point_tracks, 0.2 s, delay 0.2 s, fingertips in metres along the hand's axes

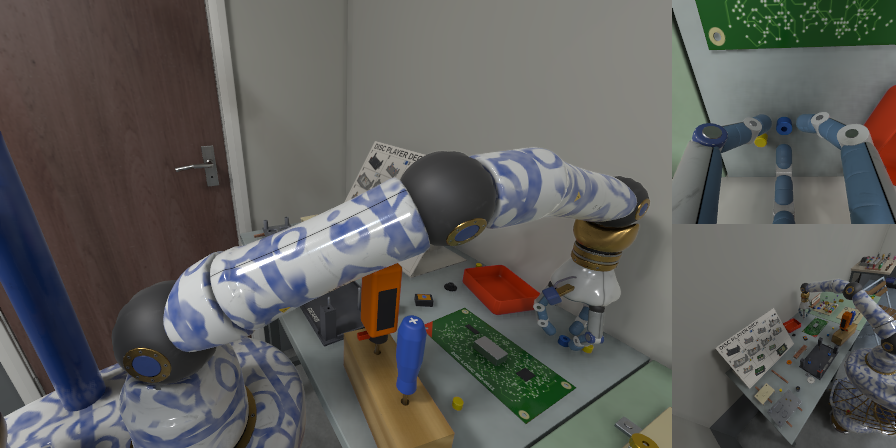R 414 195 573, 4 90 42, 7 -43 90, 31, tips 0 -23 146, 20 12 147, -20 12 146. Base. Camera 437, 0 -92 -40
0: (586.1, 275.8, 0.523)
1: (575.0, 342.5, 0.551)
2: (558.5, 321.8, 0.596)
3 thumb: (0.000, -0.023, 0.146)
4 index: (0.020, 0.012, 0.147)
5 middle: (-0.020, 0.012, 0.146)
base: (0.000, 0.000, 0.000)

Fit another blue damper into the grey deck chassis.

0: (584.1, 281.0, 0.527)
1: (573.2, 346.9, 0.555)
2: (556.9, 325.9, 0.601)
3 thumb: (0.000, -0.022, 0.146)
4 index: (0.020, 0.011, 0.147)
5 middle: (-0.020, 0.012, 0.147)
